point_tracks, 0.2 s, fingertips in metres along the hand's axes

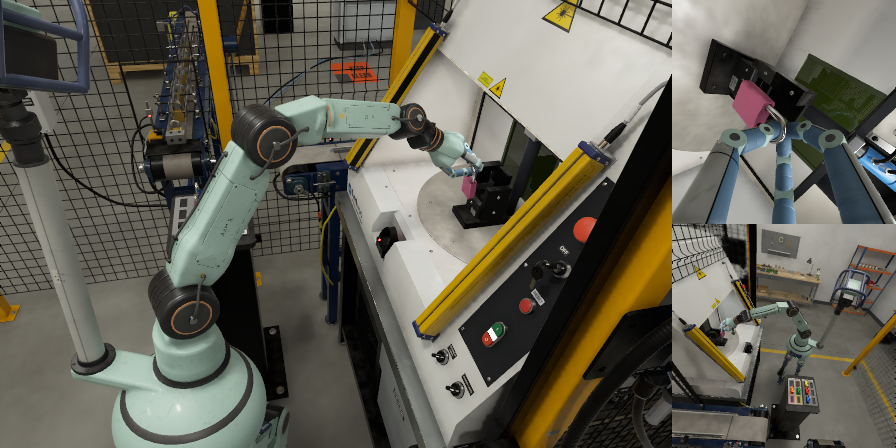R 354 -145 1148, 78 35 52, 58 -69 -42, 5, tips 0 -12 147, 8 5 146, -9 5 146. Base. Camera 929, 2 -77 -64
0: (442.1, 146.1, 1.086)
1: (469.6, 170.0, 1.153)
2: (476.4, 162.8, 1.143)
3 thumb: (0.000, -0.012, 0.147)
4 index: (0.008, 0.005, 0.146)
5 middle: (-0.009, 0.005, 0.146)
base: (0.000, 0.000, 0.000)

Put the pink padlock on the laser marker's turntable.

0: (444.1, 146.4, 1.089)
1: (472.5, 169.1, 1.155)
2: (478.7, 162.4, 1.145)
3 thumb: (0.000, -0.010, 0.146)
5 middle: (-0.009, 0.004, 0.146)
